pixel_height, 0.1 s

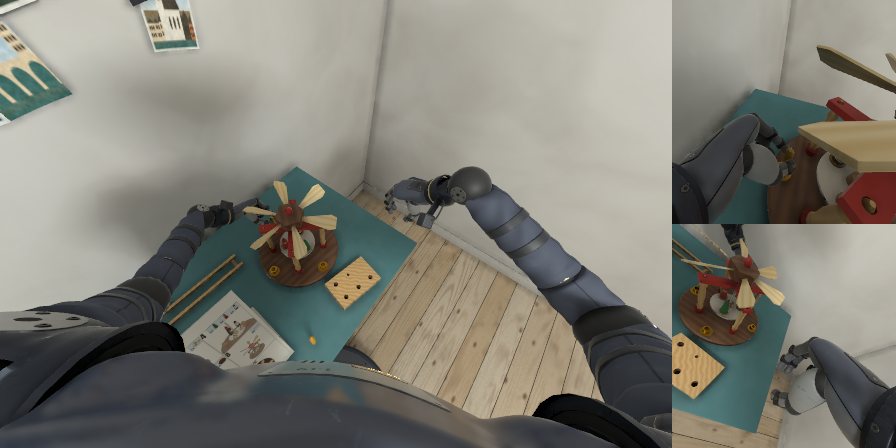R 171 554 380, 3 100 5, -71 -1 70, 30, tips 15 25 124, 24 69 125, 7 70 126, -9 40 65, -21 39 60. L -227 730 474, 69 71 -13, -16 -2 -99, 3, tips 15 -34 124, 16 -59 125, 7 -44 68, -10 -41 61, -21 -40 55. Base. Camera 817, 0 85 53, 100 0 0

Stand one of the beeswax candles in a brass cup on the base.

R399212263500500500499t500500500m500500500l500500500 L270219082501500500497t501497499i500503499m500500499r500500500l500500500 B500500500
